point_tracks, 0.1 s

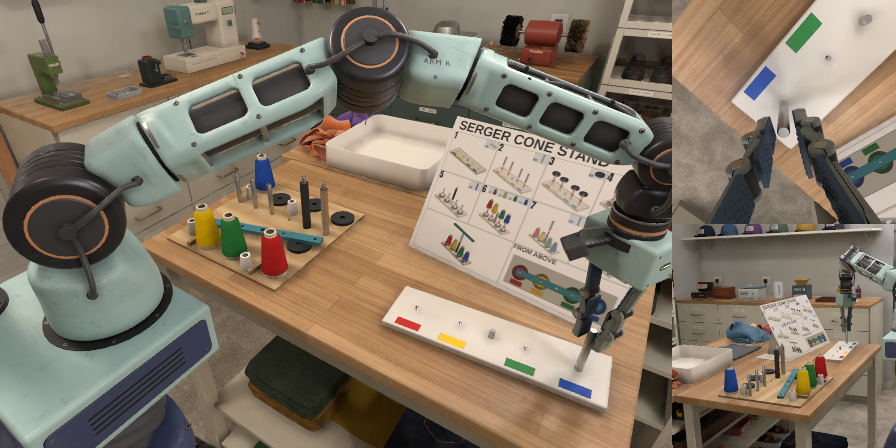R 378 156 656, 3 84 54, -45 -48 76, 22. Base. Camera 597, -3 -84 -54
0: (618.9, 264.9, 0.590)
1: (606.0, 339.0, 0.640)
2: (580.8, 320.2, 0.671)
base: (0.000, 0.000, 0.000)

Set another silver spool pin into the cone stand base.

0: (627.1, 236.8, 0.568)
1: (615.6, 313.4, 0.621)
2: (583.6, 300.0, 0.645)
